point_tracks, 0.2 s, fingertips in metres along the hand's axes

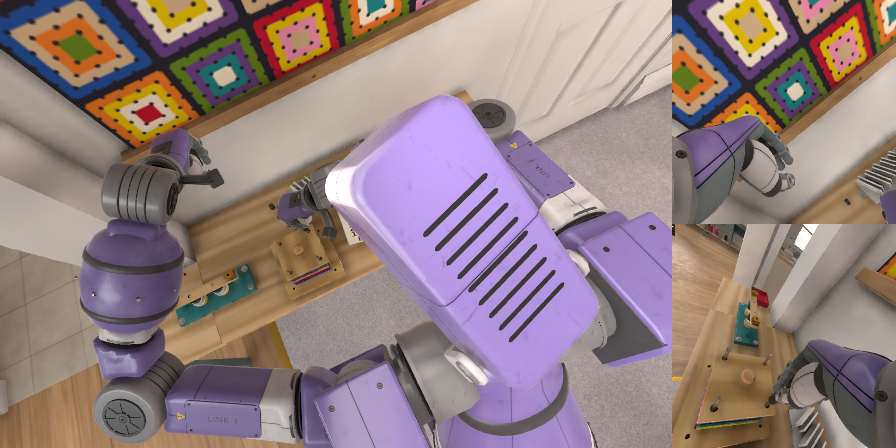R -79 1 845, 15 33 93, -98 -6 18, 0, tips 15 44 124, 23 53 125, 6 52 125, -10 41 62. L -242 -103 644, 9 18 98, 34 92 -20, 11, tips 14 -34 124, 23 -60 125, 7 -60 125, -10 -40 66. Base. Camera 926, -16 -33 -93
0: (287.8, 204.2, 0.733)
1: (305.8, 223.5, 0.843)
2: (297.7, 222.9, 0.847)
3 thumb: (0.015, 0.044, 0.124)
4 index: (0.023, 0.053, 0.125)
5 middle: (0.006, 0.052, 0.125)
6 ring: (-0.010, 0.041, 0.062)
10: (165.7, 139.5, 0.527)
11: (204.6, 174.3, 0.641)
12: (200.1, 159.0, 0.647)
13 thumb: (0.014, -0.034, 0.124)
14 index: (0.023, -0.060, 0.125)
15 middle: (0.007, -0.060, 0.125)
16 ring: (-0.010, -0.040, 0.066)
base: (0.000, 0.000, 0.000)

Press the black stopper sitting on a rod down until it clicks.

0: (289.1, 205.3, 0.739)
1: (307.0, 224.3, 0.849)
2: (299.0, 223.8, 0.853)
3 thumb: (0.015, 0.051, 0.122)
4 index: (0.023, 0.050, 0.125)
5 middle: (0.006, 0.048, 0.124)
6 ring: (-0.010, 0.041, 0.061)
10: (165.6, 139.4, 0.527)
11: (204.5, 174.1, 0.641)
12: (200.0, 159.0, 0.648)
15 middle: (0.007, -0.059, 0.125)
16 ring: (-0.010, -0.041, 0.065)
